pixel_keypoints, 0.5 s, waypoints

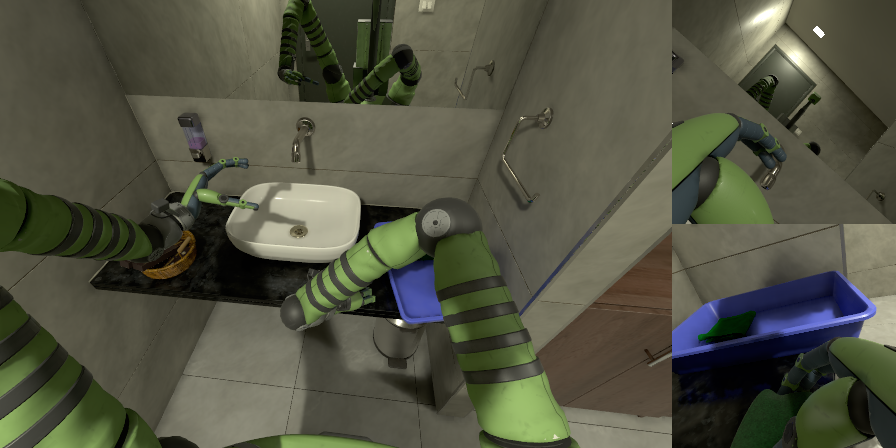R 38 201 857, 8 4 100, 99 7 -8, 69, tips 17 -2 145, 23 83 144, 7 81 144. L -212 -96 683, 92 -17 36, 33 82 -47, 118, tips 15 27 141, 23 -110 144, 6 -110 144. Camera 1547, 0 -74 -68

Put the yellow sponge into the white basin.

R507599527497587522521590523t498504500i500496499m499497499 L358449500418473500407409500
